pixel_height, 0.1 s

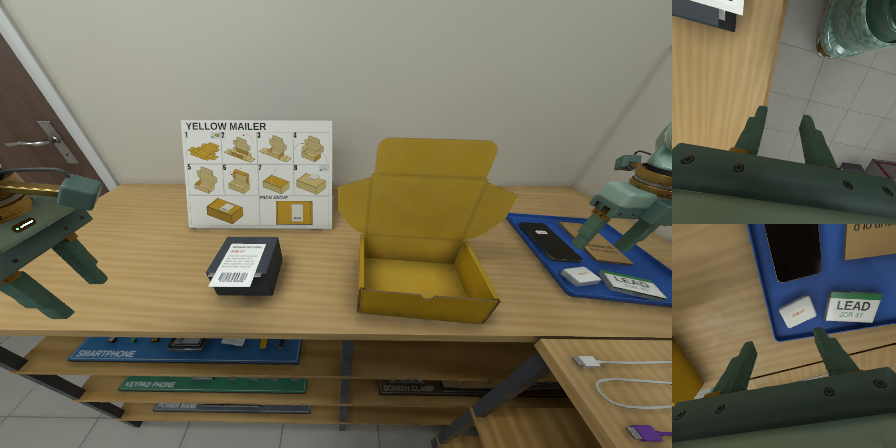R 523 295 328, 0 100 1, 100 0 -9, 70. L -330 241 175, 1 100 0, 0 0 -100, 40. Base. Head 0 37. Camera 411, 0 60 80, 100 0 0

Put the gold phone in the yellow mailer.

R601242115500500500500 L076290170500500500500 B519490501
